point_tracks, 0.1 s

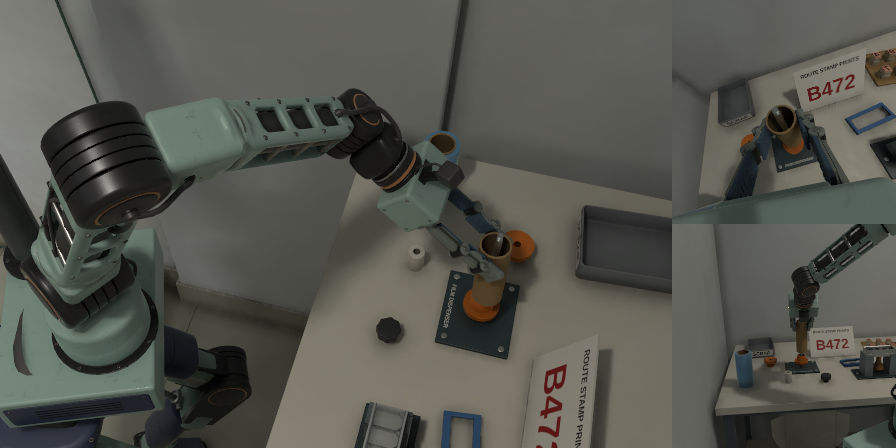R 211 38 1110, 71 57 41, -32 78 -53, 42. Base. Camera 1116, -1 -56 -83
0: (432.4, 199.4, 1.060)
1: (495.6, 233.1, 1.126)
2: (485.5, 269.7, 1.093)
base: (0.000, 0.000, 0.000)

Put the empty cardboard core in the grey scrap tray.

0: (433.5, 193.4, 1.050)
1: (496.9, 228.5, 1.115)
2: (487.1, 263.9, 1.083)
